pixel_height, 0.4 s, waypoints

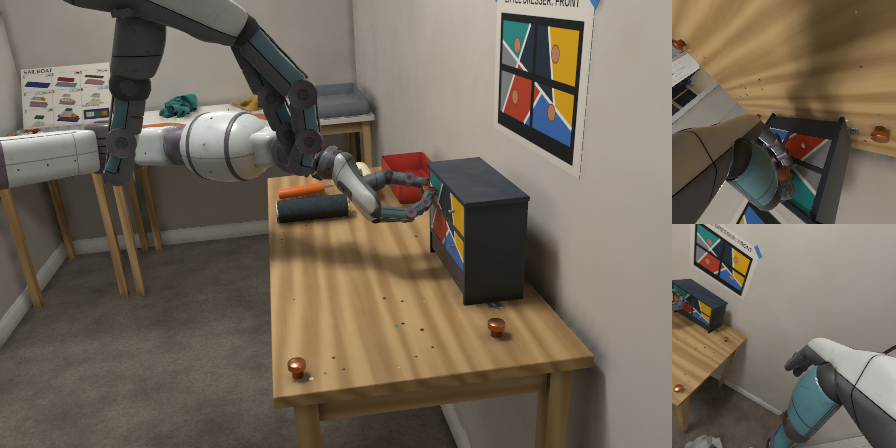R -110 122 458, 0 100 0, 99 0 10, 119, tips 21 -14 152, 30 130 154, 6 130 155. L 135 381 1065, 99 -1 12, -9 -64 76, 16, tips 22 -39 153, 34 -76 154, 9 -75 154. Base. Camera 536, -3 38 93, 100 7 0

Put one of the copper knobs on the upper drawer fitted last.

R208156414t500500500 L421191154560500507485t502479493i498512496m500509496 B500500500
